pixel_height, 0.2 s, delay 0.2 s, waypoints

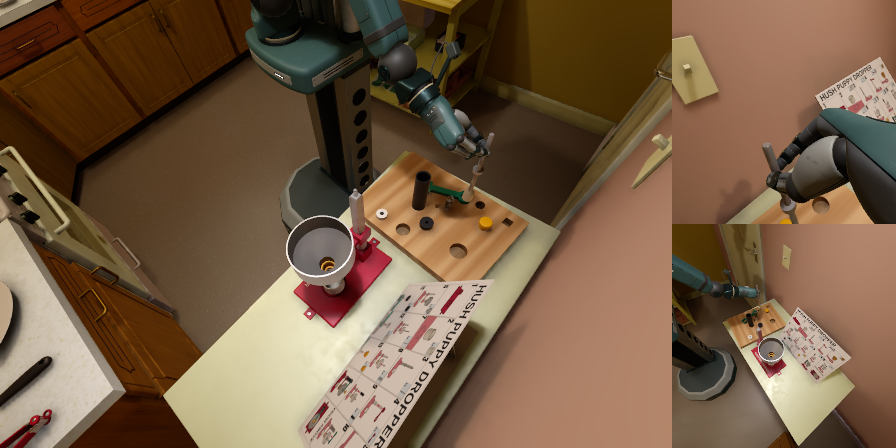R 235 510 467, 81 57 -12, -15 0 -99, 0, tips 15 37 124, 16 56 125, 6 45 63. Base. Camera 788, -10 85 52, 99 11 0

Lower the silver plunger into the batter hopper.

R453147334499515500500t502516494i503483493m500500500 B500500499
